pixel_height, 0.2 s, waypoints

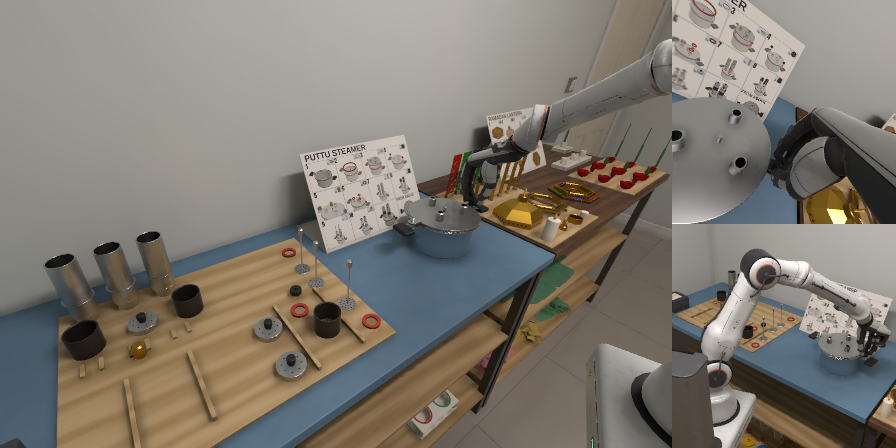R 442 438 925, -1 100 -1, -35 0 94, 17, tips 22 47 176, 34 85 177, 9 86 177, -15 61 79, -31 60 72. Base. Camera 571, 1 50 86, 100 -2 0

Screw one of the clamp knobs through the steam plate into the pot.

R473197132500517499485t501507498i499495499m500494498r500501500l501500500
